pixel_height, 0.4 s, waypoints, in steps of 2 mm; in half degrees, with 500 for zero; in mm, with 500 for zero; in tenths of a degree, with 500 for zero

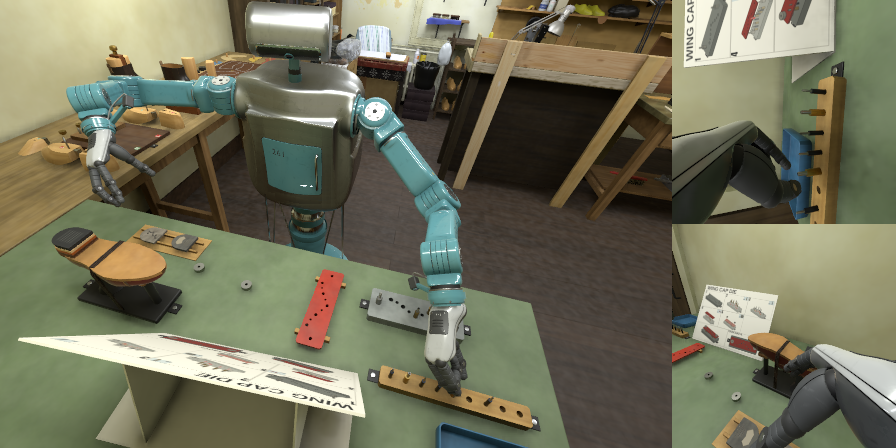R -458 433 598, 56 82 -10, -17 0 -99, 96, tips 15 -12 123, 21 106 124, 4 106 125. L 251 555 215, 51 74 -44, 57 9 82, 9, tips 15 -29 124, 15 -64 126, 6 -43 73. Base. Camera 1478, 4 66 75, 100 -6 0

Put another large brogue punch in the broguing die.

R134184522500500500500t500500500i500500500 L454388446499500500494t501495500i501506500m500500500 B500500500
